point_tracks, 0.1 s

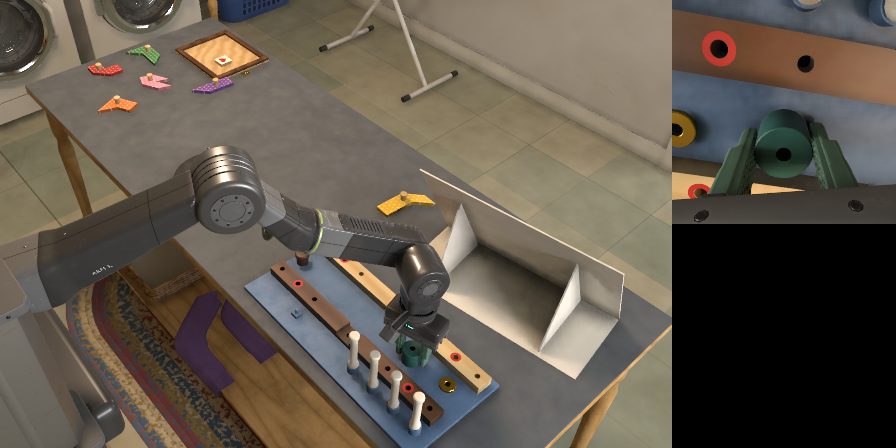R 145 247 1332, -1 72 69, -81 -41 42, 40. Camera 1128, 0 -72 -69
0: (416.6, 312.4, 1.249)
1: (424.7, 359.8, 1.320)
2: (397.7, 344.5, 1.345)

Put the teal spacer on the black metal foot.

0: (415.8, 312.2, 1.249)
1: (416.6, 355.2, 1.326)
2: (405.1, 348.8, 1.337)
